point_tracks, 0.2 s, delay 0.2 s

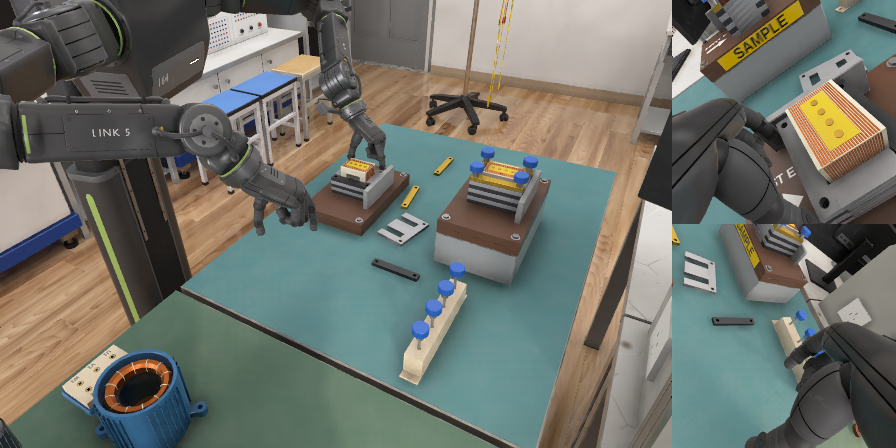R -75 5 743, 3 81 58, 99 -8 6, 47, tips 12 -1 104, 13 79 105, 5 36 62, -9 33 56, -18 33 49. L 71 -136 1126, -6 89 45, -85 -28 44, 46, tips 12 1 104, 13 -79 105, 5 -37 62, -9 -34 55, -18 -33 50. Base. Camera 617, -3 -81 -58
0: (278.6, 156.5, 0.673)
1: (264.7, 227.8, 0.741)
2: (308.1, 224.1, 0.745)
3: (0.012, -0.001, 0.104)
4: (0.013, 0.079, 0.105)
5: (0.005, 0.036, 0.062)
6: (-0.009, 0.033, 0.056)
7: (-0.018, 0.033, 0.049)
10: (370.2, 113.7, 1.072)
11: (353.2, 161.6, 1.141)
12: (378.4, 168.0, 1.112)
13: (0.012, 0.001, 0.104)
14: (0.013, -0.079, 0.105)
15: (0.005, -0.037, 0.062)
16: (-0.009, -0.034, 0.055)
17: (-0.018, -0.033, 0.050)
base: (0.000, 0.000, 0.000)

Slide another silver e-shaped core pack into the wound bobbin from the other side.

0: (278.5, 156.4, 0.673)
1: (264.6, 227.8, 0.741)
2: (308.0, 224.1, 0.745)
5: (0.005, 0.036, 0.063)
10: (371.8, 109.5, 1.075)
11: (354.8, 157.5, 1.144)
12: (379.8, 163.8, 1.115)
13: (0.013, 0.002, 0.104)
16: (-0.009, -0.034, 0.054)
